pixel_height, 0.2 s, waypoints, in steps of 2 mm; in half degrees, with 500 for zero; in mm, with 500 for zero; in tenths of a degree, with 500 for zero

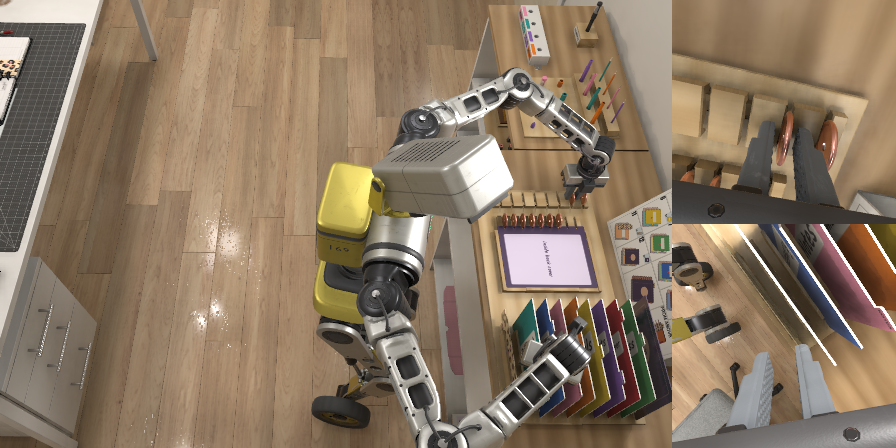R 445 1264 396, 9 98 19, 92 0 -40, 20. L 696 1466 965, -1 100 0, 100 1 0, 17. Base. Camera 2310, 1 86 51, 100 -1 0

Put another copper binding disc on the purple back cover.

R539367523 L572194422500500500483 B500500500
